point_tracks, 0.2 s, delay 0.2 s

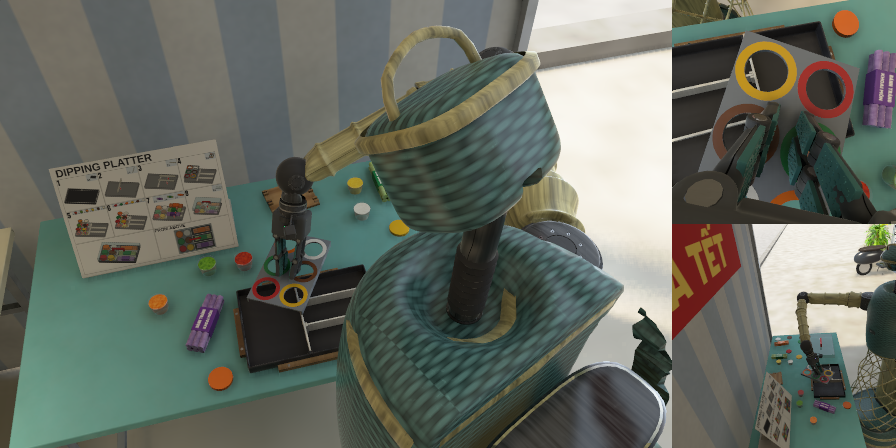R -114 103 1405, -10 91 41, -95 -20 22, 21. Base. Camera 2039, -3 -67 -74
0: (290.8, 220.3, 1.356)
1: (295.6, 267.8, 1.401)
2: (279.5, 264.1, 1.410)
base: (0.000, 0.000, 0.000)

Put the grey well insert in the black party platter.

0: (275.9, 261.0, 1.319)
1: (288.1, 306.0, 1.367)
2: (279.6, 307.7, 1.365)
